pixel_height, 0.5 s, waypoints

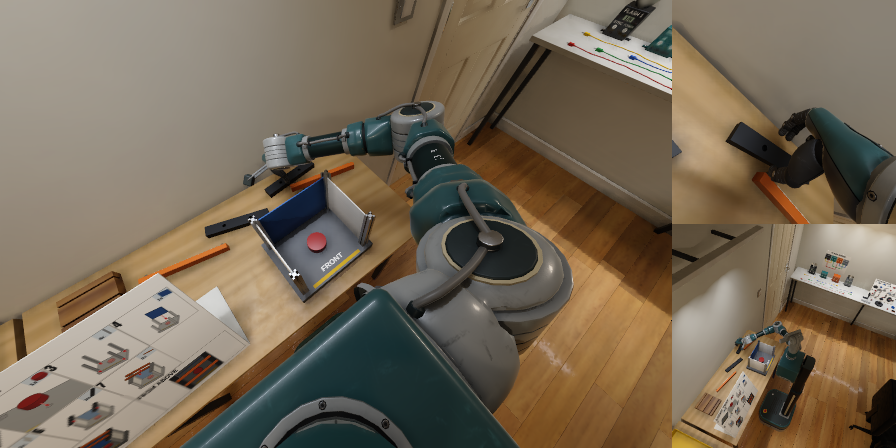R -187 607 506, 16 98 13, -64 0 77, 49, tips 15 15 124, 24 80 126, 7 79 126, -10 40 66, -21 39 60. Base. Head -37 62. Camera 660, 0 89 46, 100 0 0

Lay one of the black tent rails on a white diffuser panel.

R290170040484492517501t500500500i500500500m500500500r500500500l500500500 B500500500
